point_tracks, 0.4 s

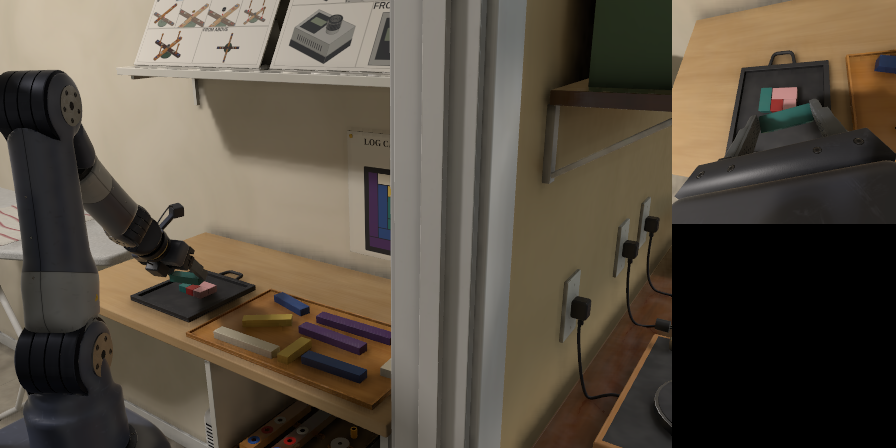R -324 103 1356, 28 46 84, 93 9 -35, 73. Base. Camera 591, -3 -95 -31
0: (155.9, 247.2, 1.254)
1: (166.8, 268.5, 1.372)
2: (203.2, 273.4, 1.339)
base: (0.000, 0.000, 0.000)

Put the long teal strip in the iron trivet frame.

0: (145.9, 245.7, 1.290)
1: (168.0, 269.0, 1.403)
2: (193.5, 276.8, 1.357)
